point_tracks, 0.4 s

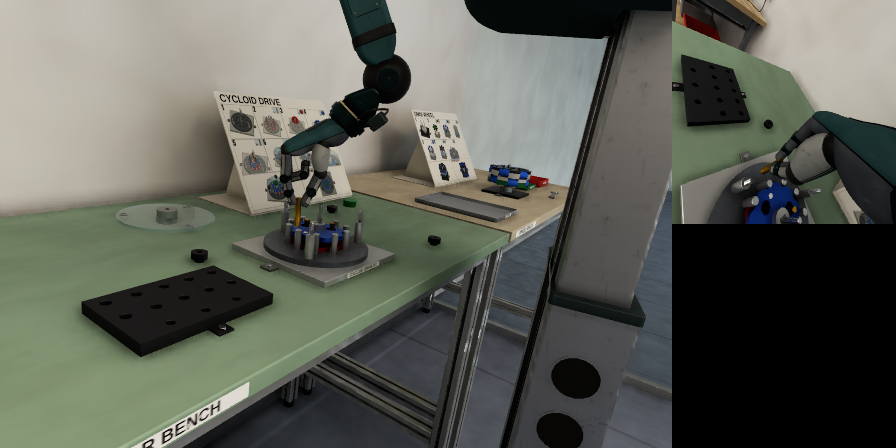R -61 -43 770, -13 95 27, -99 -14 0, 0, tips 15 38 124, 16 57 126, 7 45 63. Base. Camera 297, 12 -95 -27
0: (306.9, 124.1, 0.737)
1: (304.3, 197.9, 0.770)
2: (292.4, 196.2, 0.770)
3: (0.015, 0.038, 0.124)
4: (0.016, 0.057, 0.126)
5: (0.007, 0.045, 0.063)
base: (0.000, 0.000, 0.000)

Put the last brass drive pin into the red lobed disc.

0: (327.0, 132.8, 0.782)
1: (323.5, 202.2, 0.814)
2: (312.5, 200.3, 0.816)
3: (0.016, 0.048, 0.121)
4: (0.017, 0.047, 0.122)
